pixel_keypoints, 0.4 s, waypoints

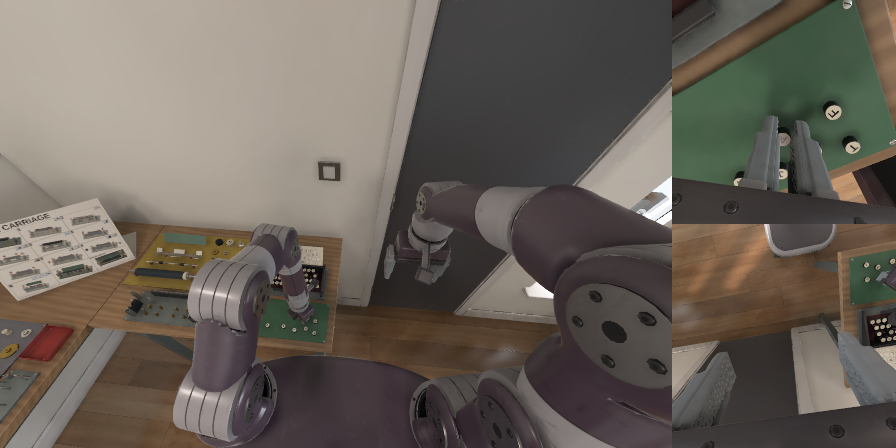R 172 114 553, 0 67 74, -100 -7 6, 94. L -124 353 899, 0 67 74, 72 51 -47, 14. Base. Camera 928, 0 -67 -74

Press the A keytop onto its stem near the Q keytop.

R586524499 L456602505460628505460620504 B500500500
